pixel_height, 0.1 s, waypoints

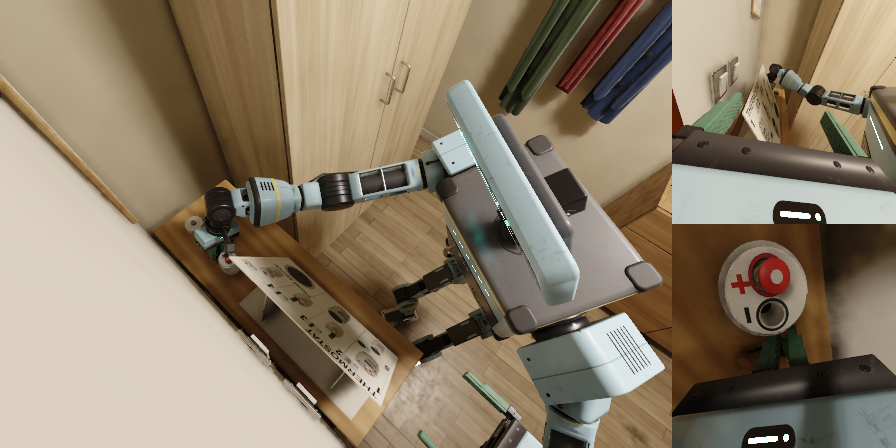R -303 899 390, -25 94 -23, -68 -34 -65, 13. L 217 584 -5, -69 7 72, 72 -4 69, 110. Base. Camera 921, 5 87 49, 100 -6 0

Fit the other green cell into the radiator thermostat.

R214251037499501499487 B500501501
